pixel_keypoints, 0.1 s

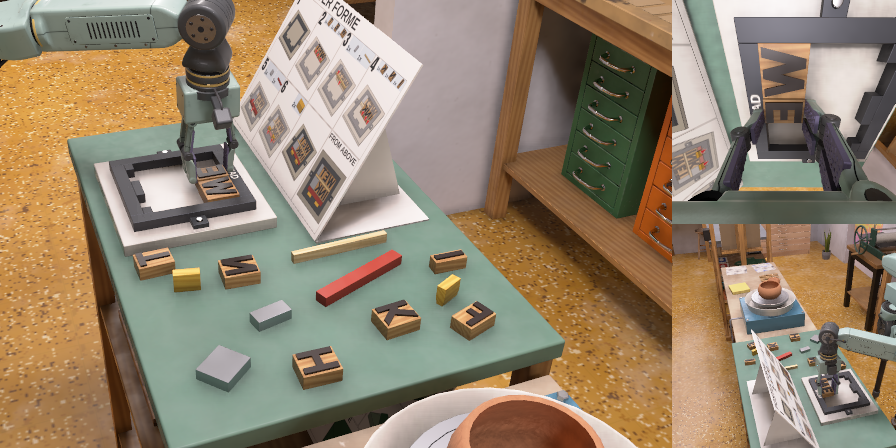R -199 -94 1318, -8 77 63, -92 18 -34, 49. Base. Camera 713, 4 -83 -55

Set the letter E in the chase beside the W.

R372311500397403501349416499 B500500500
